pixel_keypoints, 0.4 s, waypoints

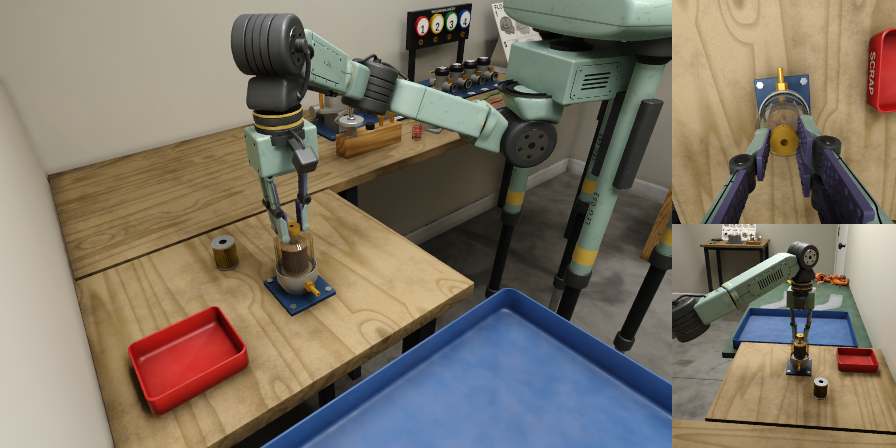R -67 -3 620, 4 84 54, -87 30 -39, 24. Base. Camera 463, -5 -84 -54

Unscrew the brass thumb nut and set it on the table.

R444384501456487510451506491 B500500500
